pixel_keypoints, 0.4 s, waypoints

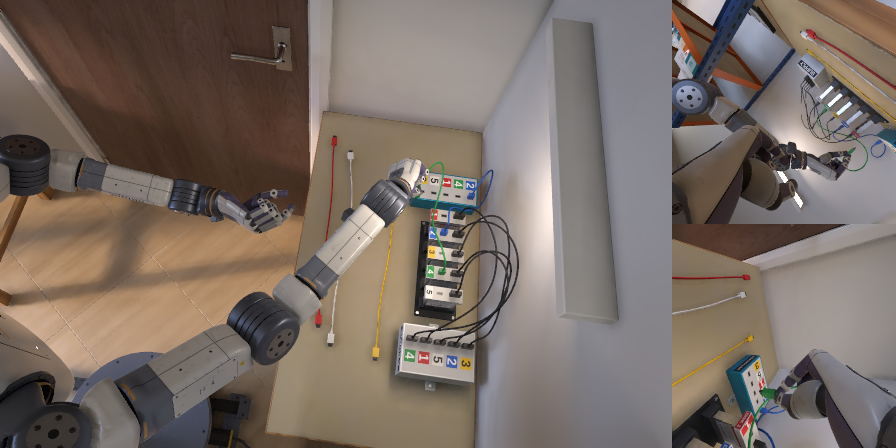R 186 -78 1166, 61 26 75, -12 -91 41, 0, tips 15 44 124, 17 53 125, 6 45 63, -10 43 56, -22 42 51. L -109 -48 1101, 90 -43 2, -40 -83 38, 11, tips 15 -28 124, 15 -65 125, 6 -44 74, -10 -40 66, -21 -39 59. Base. Camera 2000, 4 -40 -91

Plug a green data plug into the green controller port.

R558429510590458505588447505t501516493i503483493m500500500r500500500l501499500 L396503501443461499448475502t500500500i500500500m500500500r500500499l499500500 B500500500
